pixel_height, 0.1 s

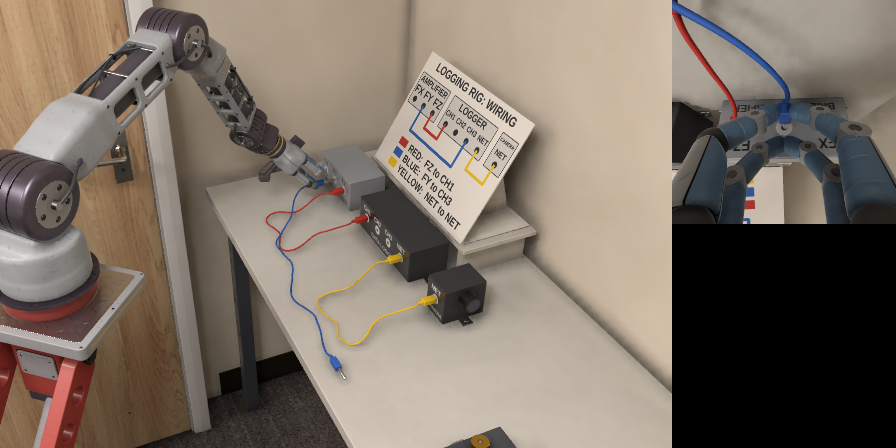R -48 1035 1688, 62 73 29, -42 -1 91, 7, tips 18 -10 146, 18 13 146, -18 4 145, -18 -5 145. Base. Camera 1098, 0 57 82, 100 0 0

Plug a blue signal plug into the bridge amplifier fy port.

R318176064500500500493t500526485i500463477m500466475r500534475
